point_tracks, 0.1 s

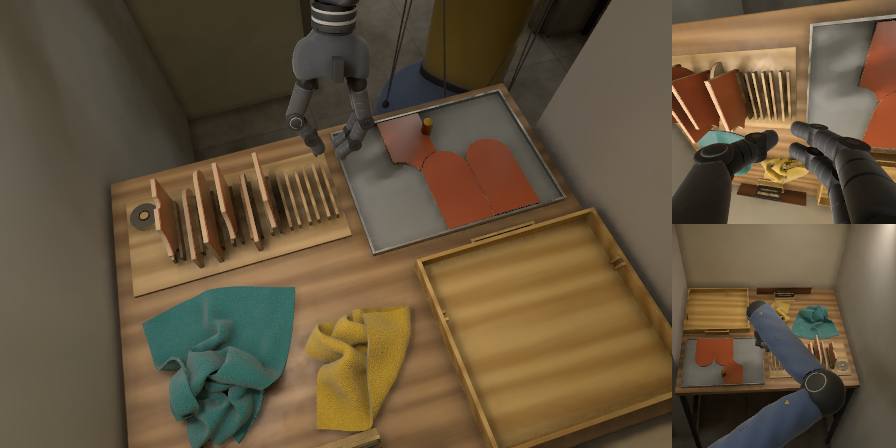R -10 -132 683, -4 74 67, 98 -10 16, 14, tips 0 -19 176, 15 18 178, -15 17 178. Base. Camera 711, -3 -43 -90
0: (331.0, 69.1, 0.603)
1: (318.4, 142.5, 0.681)
2: (338.9, 141.2, 0.686)
3: (0.000, -0.019, 0.176)
4: (0.015, 0.018, 0.178)
5: (-0.015, 0.017, 0.178)
base: (0.000, 0.000, 0.000)

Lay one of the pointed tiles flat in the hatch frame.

0: (293.8, 76.6, 0.602)
1: (287.1, 150.2, 0.679)
2: (308.1, 147.8, 0.685)
5: (-0.015, 0.018, 0.178)
